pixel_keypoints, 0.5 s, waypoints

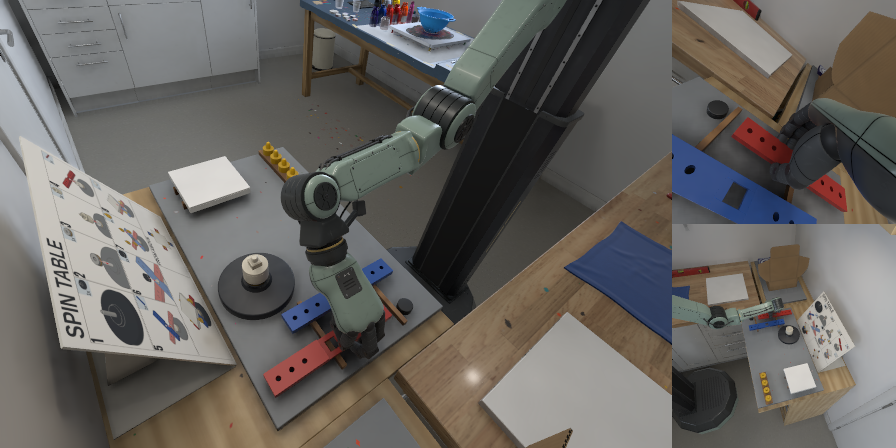R 26 189 603, -11 70 71, 59 62 -52, 34, tips 20 31 148, 30 84 150, 8 84 149, -13 49 76. Base. Camera 606, 11 -69 -71

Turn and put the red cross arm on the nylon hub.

R520572447505620451515648457t503529491i498484496m499484495r500501494 B500500500
